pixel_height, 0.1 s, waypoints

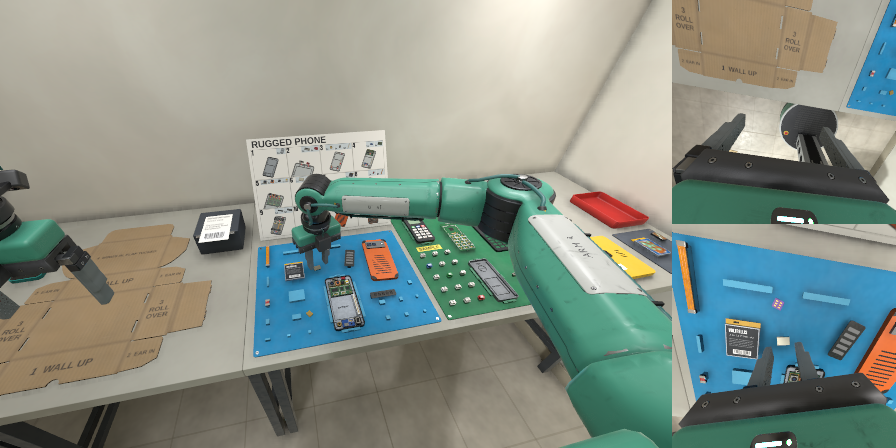R -47 517 487, -1 100 0, 87 1 50, 32. L -389 314 221, 0 100 0, 98 0 19, 110. Base. Camera 550, 0 63 78, 100 0 0

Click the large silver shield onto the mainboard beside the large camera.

R316261027500514500500 L055300236500500500500 B501500500
